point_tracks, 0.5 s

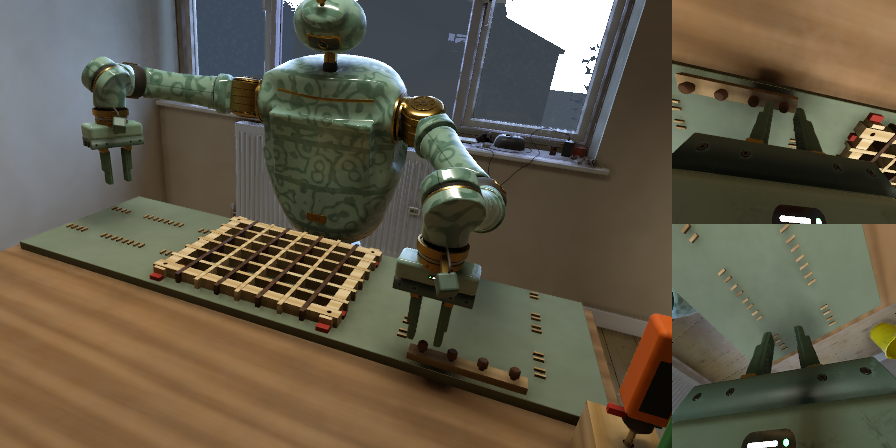R -492 -106 984, -8 92 39, -67 24 -71, 30. L 133 162 649, -8 92 39, -93 -22 30, 29. Base. Camera 1231, 8 -92 -39
0: (111.1, 122.4, 0.937)
1: (128.5, 174.2, 1.001)
2: (106.0, 177.8, 0.966)
10: (438.7, 261.0, 0.601)
11: (408.4, 327.2, 0.656)
12: (440.9, 336.8, 0.641)
base: (0.000, 0.000, 0.000)

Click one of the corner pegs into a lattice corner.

0: (111.1, 122.5, 0.937)
1: (128.5, 174.2, 1.001)
2: (106.0, 177.8, 0.966)
10: (437.2, 269.5, 0.607)
11: (407.1, 334.5, 0.661)
12: (439.3, 344.2, 0.646)
